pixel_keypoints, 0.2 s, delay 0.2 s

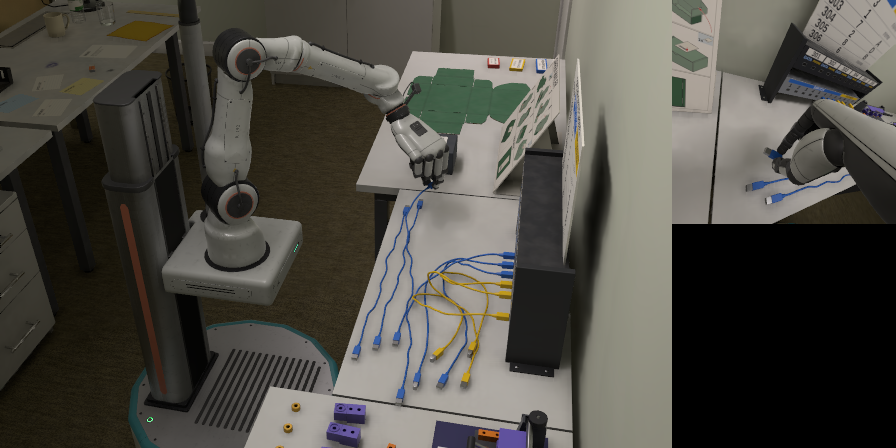R 255 -114 2056, 13 80 58, 67 36 -65, 0, tips 21 50 177, 23 80 178, 9 64 89, -14 61 79, -31 59 72. Base. Camera 1144, -3 -83 -55

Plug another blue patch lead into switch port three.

R586385479589442480592447478t502520493i503481493m500500500r499500500l501499501 B500500500
